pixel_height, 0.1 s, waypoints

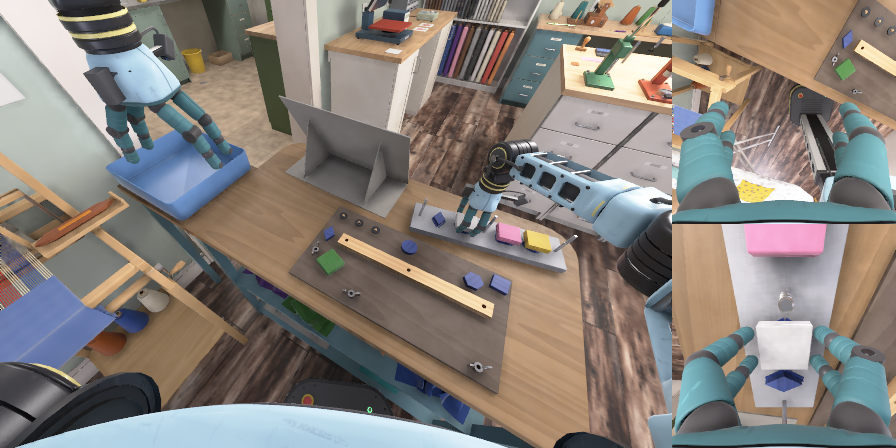R 381 524 427, 0 100 0, -34 0 -94, 61, tips 18 -39 131, 19 39 131, -19 39 131, -19 -39 131. L -244 212 312, 0 100 0, 99 0 -11, 112, tips 19 66 131, 19 -66 131, -19 -66 131, -19 66 131. Base. Camera 574, 0 78 62, 100 0 0

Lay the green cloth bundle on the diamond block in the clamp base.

R468216069500500500501t500500500i500499500m500500500r500499500 L172152362500500500500 B500500501
